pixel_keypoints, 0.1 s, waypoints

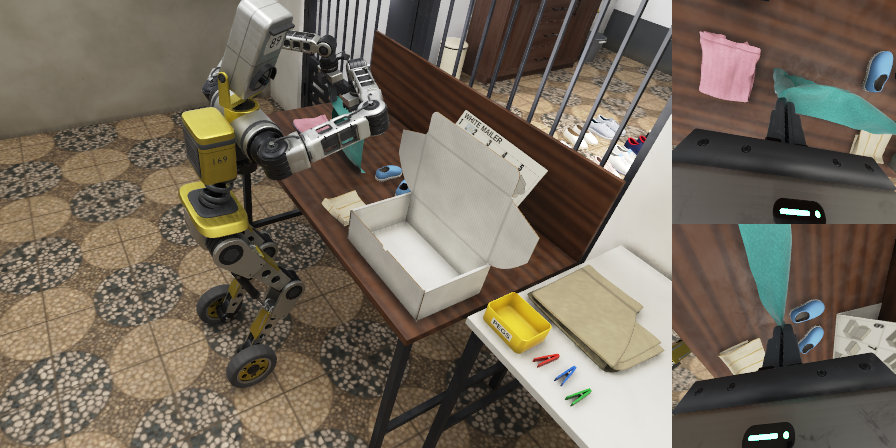R 92 -366 1711, 11 68 72, 86 -43 27, 2. L -10 -489 1845, 11 68 72, 49 59 -63, 2. Base. Camera 1824, 8 -76 -64

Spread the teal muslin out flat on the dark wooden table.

R515313502517356503520355502 L486277502492319504490317500 B500500500
